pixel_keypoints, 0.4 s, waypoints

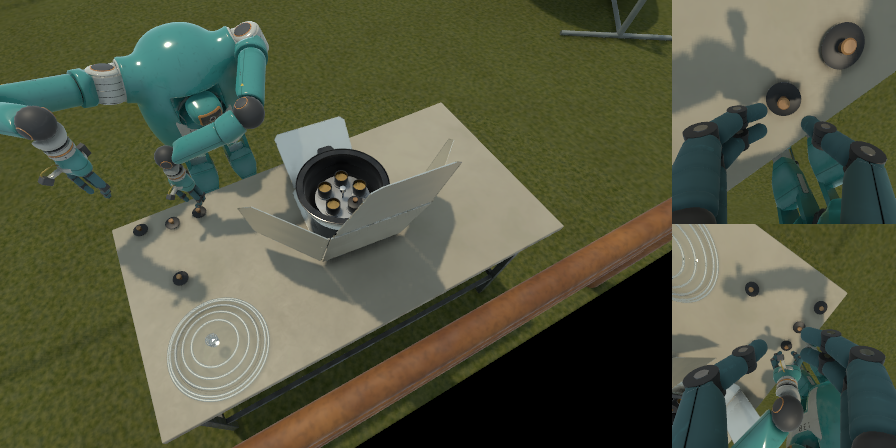R -632 -91 975, 1 52 85, -89 -39 25, 33, tips 0 -26 146, 12 25 147, -12 24 147. L -528 -86 1343, 0 52 85, -95 -26 16, 34, tips 0 26 145, 12 -25 146, -12 -25 146. Base. Camera 1185, 0 -52 -85

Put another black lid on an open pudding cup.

R236403500272454499256442501t500500500i500500500m500501500 L347438514353466512363470513t500496500i500505500m500505500 B500500500
